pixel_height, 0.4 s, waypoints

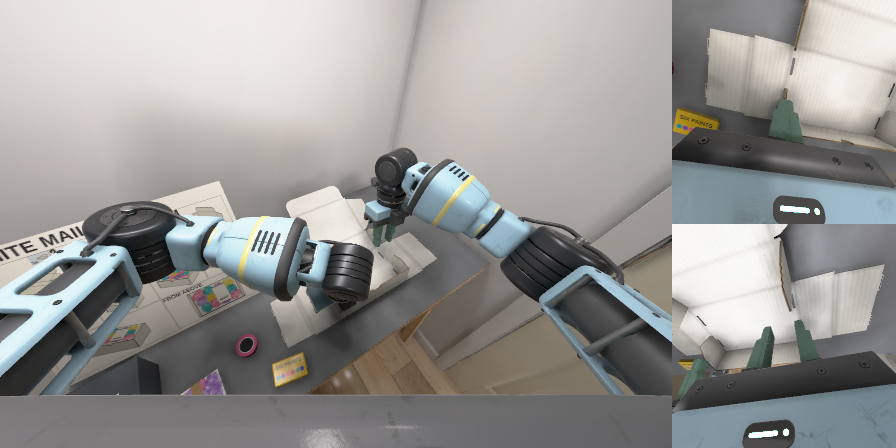R 128 477 387, -1 99 -17, 87 9 48, 30. L -12 493 233, -15 95 28, 87 -1 50, 0. Base. Head 0 47. Camera 566, 0 73 68, 100 0 0

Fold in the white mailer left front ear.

R384232095492499486500 L330295071499500500500 B500500500
